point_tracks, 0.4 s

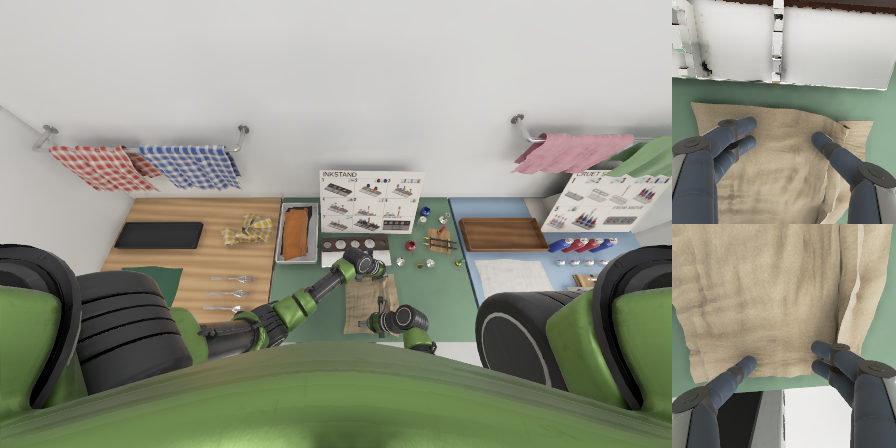R 148 384 852, 0 46 89, 100 0 0, 59, tips 0 -39 145, 12 37 146, -12 38 146. L 140 222 935, 0 46 89, 100 0 0, 59, tips 0 39 146, 12 -37 146, -12 -38 147. Base. Head 0 63. Camera 960, 0 -46 -89
0: (379.7, 321.8, 0.745)
1: (363.6, 323.9, 0.852)
2: (384.5, 324.0, 0.852)
3: (0.000, -0.039, 0.145)
4: (0.012, 0.037, 0.146)
5: (-0.012, 0.038, 0.146)
10: (372.8, 268.2, 0.828)
11: (378.1, 276.2, 0.935)
12: (359.1, 276.2, 0.935)
13: (0.000, 0.039, 0.146)
14: (0.012, -0.037, 0.146)
15: (-0.012, -0.038, 0.147)
base: (0.000, 0.000, 0.000)
head: (0.002, 1.093)

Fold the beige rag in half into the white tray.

0: (380.7, 322.0, 0.745)
1: (364.4, 324.1, 0.852)
2: (385.5, 324.1, 0.852)
4: (0.012, 0.039, 0.147)
5: (-0.012, 0.039, 0.147)
10: (373.0, 268.8, 0.827)
11: (378.4, 276.7, 0.933)
12: (359.3, 276.7, 0.934)
